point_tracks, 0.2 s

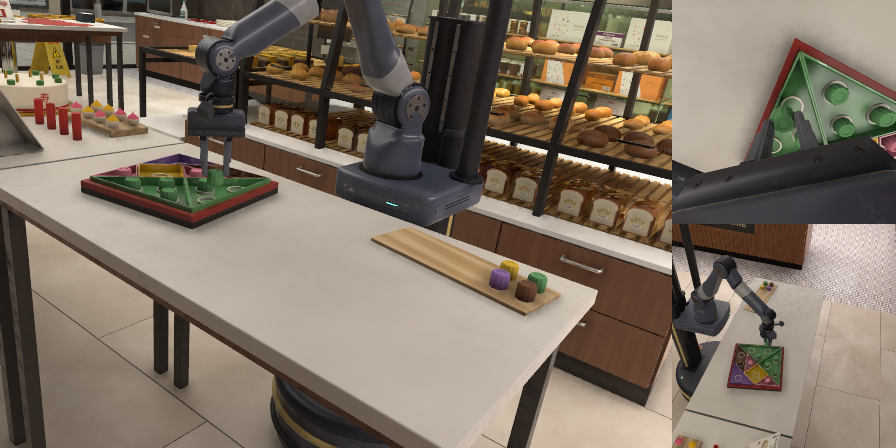R -248 -113 1190, -10 92 37, -97 0 -25, 32. Base. Camera 1269, 11 -93 -36
0: (215.7, 109.8, 1.146)
1: (227.2, 168.3, 1.197)
2: (201.5, 167.7, 1.184)
base: (0.000, 0.000, 0.000)

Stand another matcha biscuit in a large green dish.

0: (208.0, 113.3, 1.152)
1: (218.2, 171.4, 1.202)
2: (195.1, 170.7, 1.190)
